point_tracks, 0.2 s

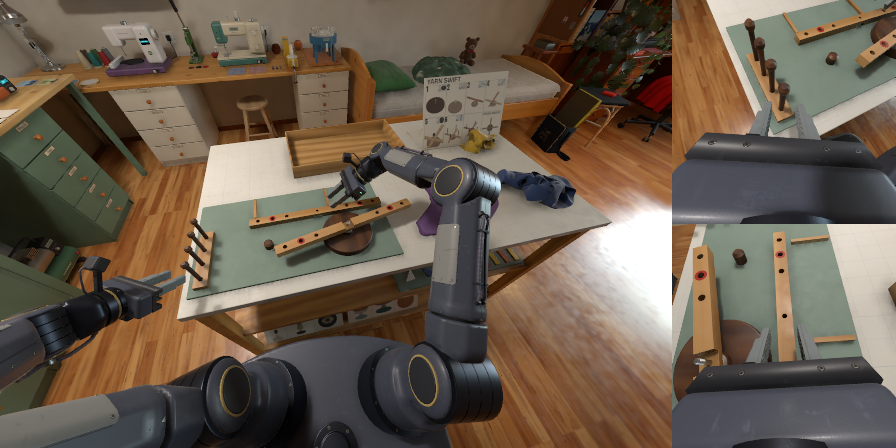R -14 -84 783, -72 55 41, -23 -76 61, 38. L -402 133 551, 21 -15 97, 96 21 -17, 34. Base. Camera 633, 0 -62 -78
0: (357.2, 177.1, 0.734)
1: (332.9, 204.9, 0.766)
2: (329.2, 193.4, 0.801)
10: (115.0, 301.0, 0.435)
11: (180.7, 279.9, 0.546)
12: (162.4, 274.4, 0.555)
base: (0.000, 0.000, 0.000)

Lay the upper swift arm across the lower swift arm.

0: (357.2, 177.0, 0.734)
1: (332.9, 204.8, 0.766)
2: (329.2, 193.3, 0.801)
10: (120.3, 299.1, 0.443)
11: (183.1, 278.3, 0.556)
12: (164.6, 273.3, 0.564)
